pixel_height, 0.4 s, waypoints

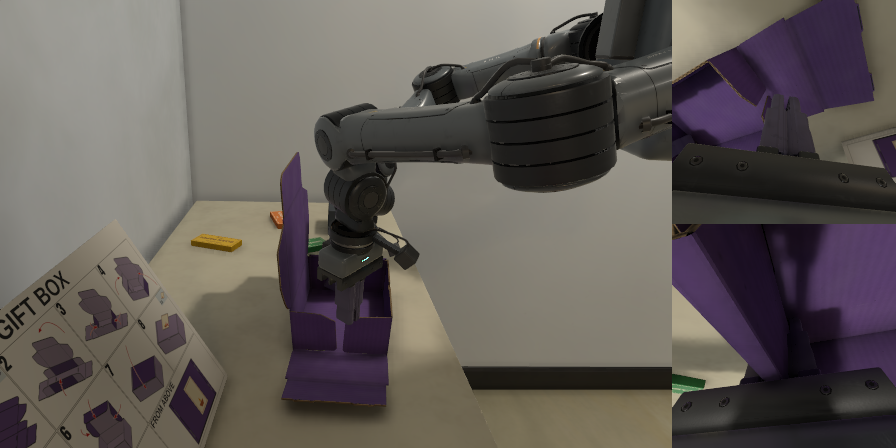R 6 488 1027, -38 93 3, -9 0 -100, 14. L 30 395 718, -1 99 14, -66 10 -74, 4. Base. Camera 510, 1 33 94, 100 -3 0

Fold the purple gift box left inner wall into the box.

R332281019500500502498 L347324112496444492496 B500500500
